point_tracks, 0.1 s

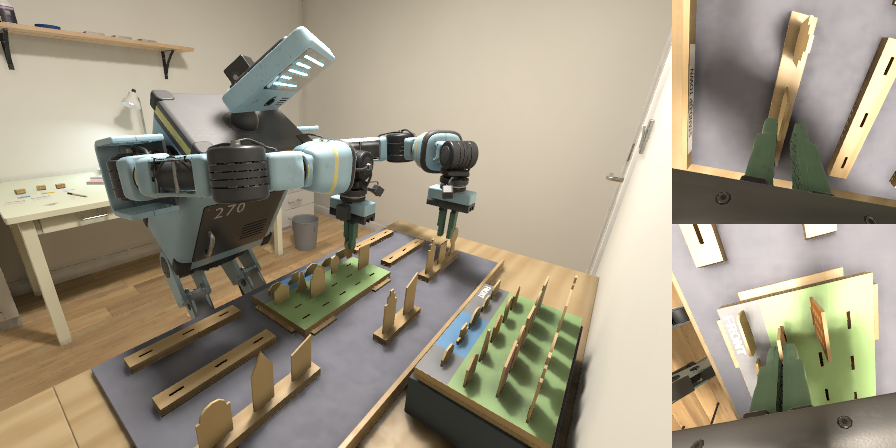R 37 51 851, -3 93 36, 76 26 -60, 2. L 295 23 877, -4 93 36, -76 -26 60, 14. Base. Camera 444, 3 -93 -36
0: (351.5, 198.6, 0.808)
1: (345.9, 241.2, 0.858)
2: (352.4, 243.7, 0.845)
10: (451.5, 188.5, 0.834)
11: (438.2, 229.9, 0.888)
12: (450.3, 233.3, 0.867)
base: (0.000, 0.000, 0.000)

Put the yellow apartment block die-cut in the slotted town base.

0: (351.1, 203.5, 0.812)
1: (345.9, 245.7, 0.862)
2: (351.9, 248.1, 0.850)
10: (451.1, 191.4, 0.838)
11: (438.1, 232.5, 0.891)
12: (450.1, 236.0, 0.870)
